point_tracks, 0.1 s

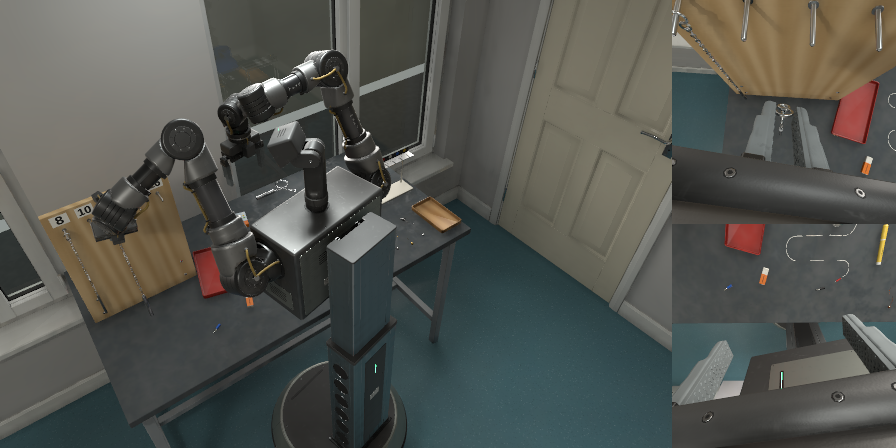R -268 -154 1560, 3 74 68, 67 -51 53, 110. L -635 33 1518, -33 25 91, 88 -26 39, 18. Base. Camera 1465, -2 -74 -68
0: (238.8, 136.9, 1.479)
1: (227.7, 181.4, 1.526)
2: (261.1, 161.3, 1.595)
10: (113.3, 223.9, 1.409)
11: (122.4, 232.6, 1.526)
12: (108.6, 236.1, 1.511)
base: (0.000, 0.000, 0.000)

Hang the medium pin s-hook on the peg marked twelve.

0: (238.8, 136.9, 1.479)
1: (227.8, 181.4, 1.526)
2: (261.1, 161.3, 1.595)
10: (117.7, 219.3, 1.432)
11: (124.4, 225.4, 1.548)
12: (112.3, 229.4, 1.534)
